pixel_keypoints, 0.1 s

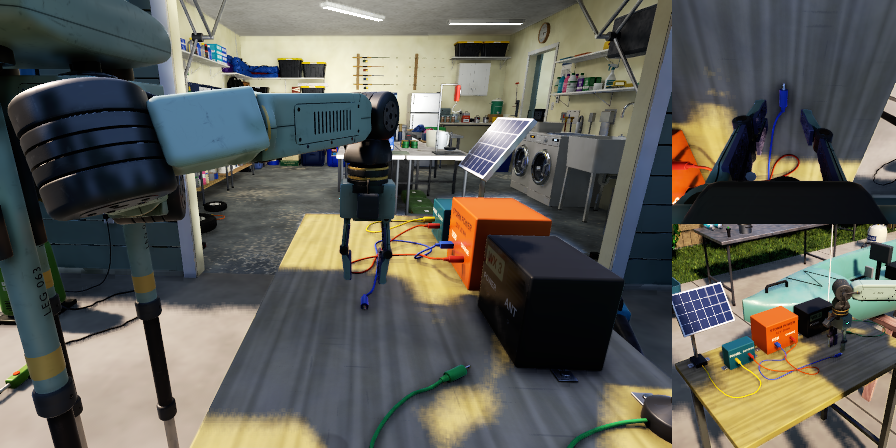R 48 75 620, -1 96 29, -100 -2 4, 44. Base. Camera 1118, 1 -96 -29

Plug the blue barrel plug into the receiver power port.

R530464503546568503510567503 B500500500
